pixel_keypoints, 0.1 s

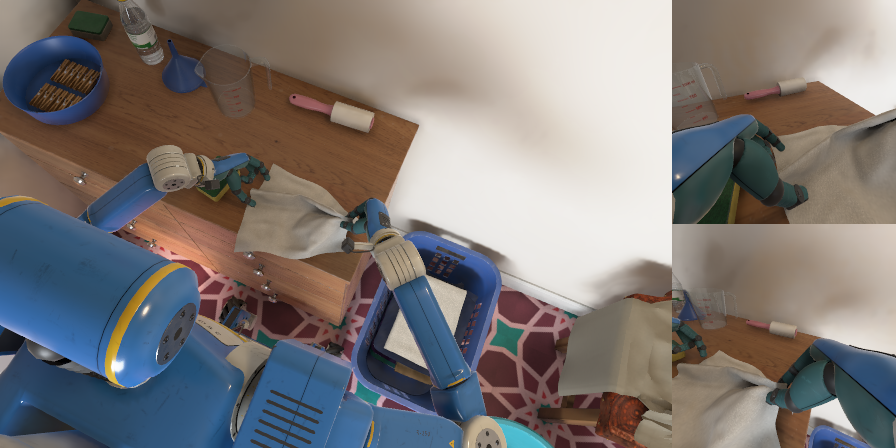R 28 -9 983, -56 9 82, 35 -88 33, 0, tips 19 34 126, 17 49 125, 6 45 62. L -180 -80 1049, 49 58 65, -38 81 -44, 39, tips 15 -12 125, 14 -87 125, 6 -44 74. Base. Camera 1791, 2 -37 -93

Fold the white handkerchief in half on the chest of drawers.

R547484500t499527490i504480491m500500500 L386392487416454495427427488t500500500i501505501m500500500 B500500500
